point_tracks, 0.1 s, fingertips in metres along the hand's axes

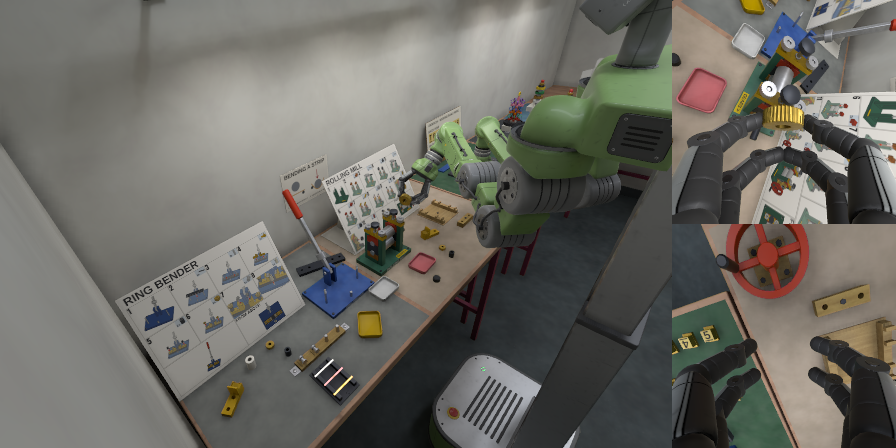R 582 -152 1412, 6 82 58, -87 32 -36, 54, tips 18 -35 147, 18 35 147, -18 35 146, -18 -34 147. L 250 -94 1207, -54 82 20, -83 -56 8, 34, tips 18 24 146, 18 -26 146, -18 -5 140, -18 6 140. Base. Camera 841, -7 -81 -58
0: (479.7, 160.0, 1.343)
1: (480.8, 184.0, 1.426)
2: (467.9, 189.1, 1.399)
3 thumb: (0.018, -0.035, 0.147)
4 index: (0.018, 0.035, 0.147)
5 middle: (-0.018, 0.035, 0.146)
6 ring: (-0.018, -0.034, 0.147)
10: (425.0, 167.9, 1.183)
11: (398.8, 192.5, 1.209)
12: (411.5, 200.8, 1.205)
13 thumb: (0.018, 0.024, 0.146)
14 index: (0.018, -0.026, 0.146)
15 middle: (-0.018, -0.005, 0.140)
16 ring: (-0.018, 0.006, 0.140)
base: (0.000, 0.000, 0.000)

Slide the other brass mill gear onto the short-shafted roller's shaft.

0: (479.7, 160.0, 1.343)
1: (480.9, 184.0, 1.425)
2: (468.0, 189.1, 1.399)
3 thumb: (0.018, -0.036, 0.147)
4 index: (0.018, 0.036, 0.147)
5 middle: (-0.018, 0.034, 0.146)
6 ring: (-0.018, -0.035, 0.147)
10: (427.4, 172.8, 1.205)
11: (402.6, 197.1, 1.237)
12: (411.4, 203.4, 1.228)
13 thumb: (0.018, 0.000, 0.137)
14 index: (0.019, 0.009, 0.132)
15 middle: (-0.018, 0.007, 0.134)
16 ring: (-0.018, -0.006, 0.134)
